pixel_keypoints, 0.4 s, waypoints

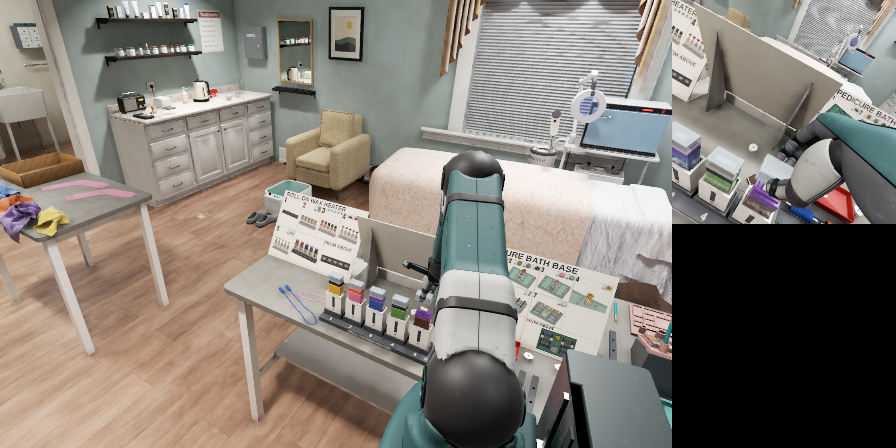R 263 210 1177, -25 77 58, 54 -39 75, 20, tips 13 29 124, 20 63 125, 4 65 125. Base. Camera 958, 1 -89 -46

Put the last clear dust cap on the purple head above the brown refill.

R603561500585607505588600496t503517495i500488496m500495498 B479500504
